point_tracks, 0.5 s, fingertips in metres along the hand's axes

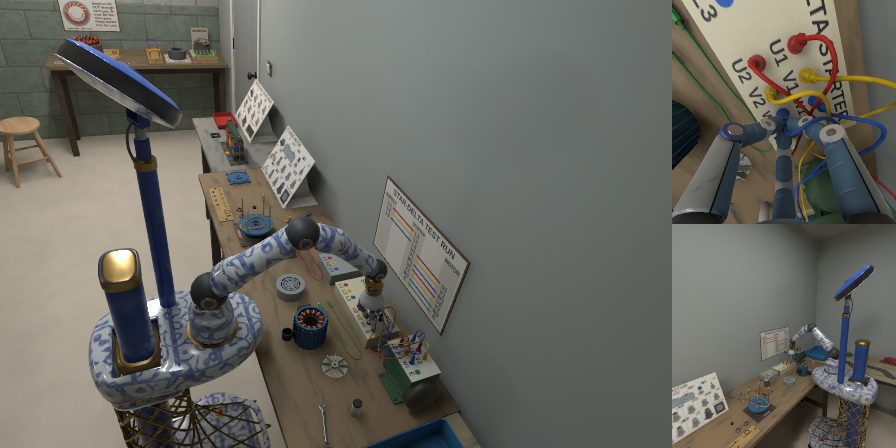R 124 341 1605, -3 76 65, 86 36 -37, 1, tips 0 -9 145, 7 7 145, -4 3 143. Base. Camera 1302, 11 -80 -59
0: (371.8, 295.0, 1.526)
1: (366.4, 315.1, 1.608)
2: (371.4, 317.6, 1.601)
3 thumb: (0.000, -0.009, 0.145)
4 index: (0.007, 0.007, 0.145)
5 middle: (-0.004, 0.003, 0.143)
base: (0.000, 0.000, 0.000)

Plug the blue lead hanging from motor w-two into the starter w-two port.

0: (372.6, 284.8, 1.500)
1: (363.0, 304.7, 1.585)
2: (376.0, 310.0, 1.569)
3 thumb: (0.000, -0.023, 0.146)
4 index: (0.022, 0.012, 0.147)
5 middle: (-0.020, 0.012, 0.147)
